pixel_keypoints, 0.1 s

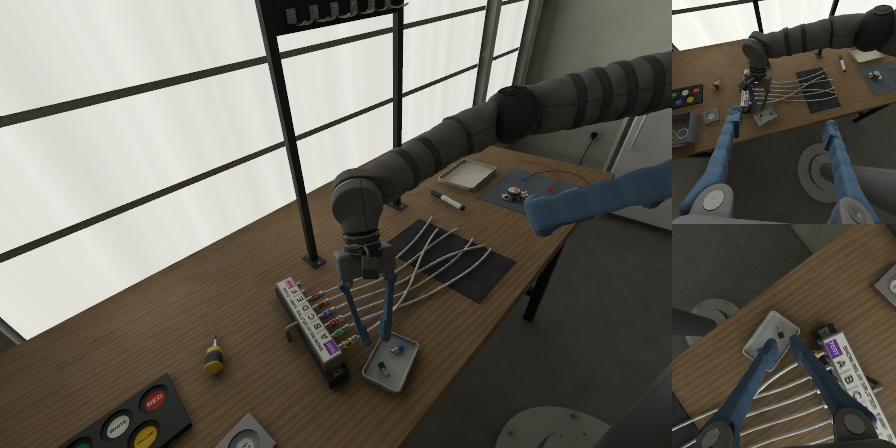R 70 199 574, 15 97 18, -97 18 -16, 18. L 234 -20 279, -26 22 94, 93 -18 31, 124. Camera 584, -11 -80 -59

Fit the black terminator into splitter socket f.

R526572494548658501528668495 L917365499813446500703485500
